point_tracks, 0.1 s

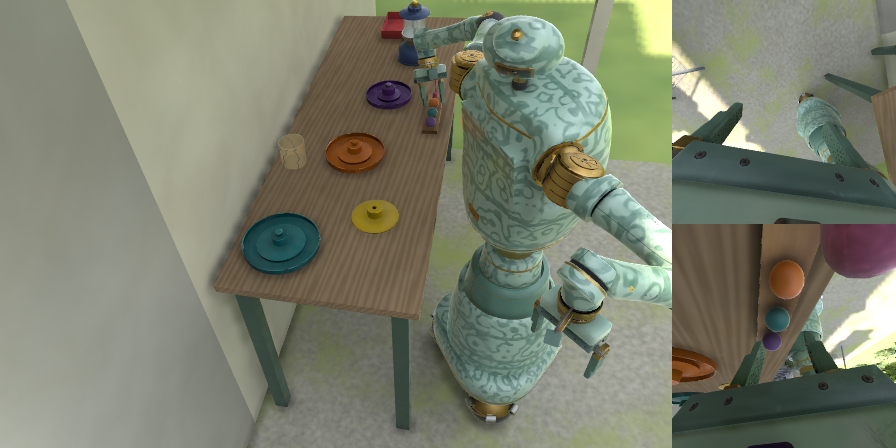R 354 -446 2029, 19 94 27, 97 -22 6, 55. L 416 227 1026, 10 70 71, -56 -55 62, 110. Base. Camera 1246, -10 -70 -71
0: (427.6, 66.4, 1.997)
1: (422.6, 102.2, 2.027)
2: (442.5, 98.0, 2.032)
10: (575.4, 308.1, 0.941)
11: (534.1, 323.2, 1.066)
12: (591.6, 372.1, 0.986)
base: (0.000, 0.000, 0.000)

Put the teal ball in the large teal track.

0: (427.0, 68.4, 2.003)
1: (422.0, 104.0, 2.033)
2: (441.8, 99.8, 2.038)
10: (575.3, 308.0, 0.941)
11: (534.0, 323.1, 1.066)
12: (591.5, 371.9, 0.986)
